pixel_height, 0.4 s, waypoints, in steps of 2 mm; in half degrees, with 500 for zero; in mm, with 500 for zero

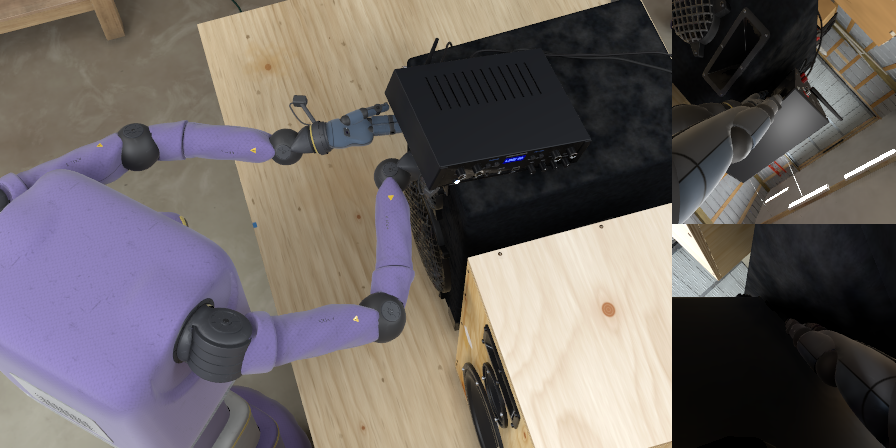R 176 1789 1087, 62 -70 36, 62 72 32, 26, tips 51 88 63, 26 130 84, 7 130 84. L -20 1726 1095, 64 -77 8, -76 -64 -9, 26, tips 51 -88 63, 26 -130 84, 7 -130 85. Camera 3275, -5 90 44, 100 6 0

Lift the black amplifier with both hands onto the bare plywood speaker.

R497117742500499500499t499501500i500499501m500499501 L378105779501500495485t501500500i500508508m500508508
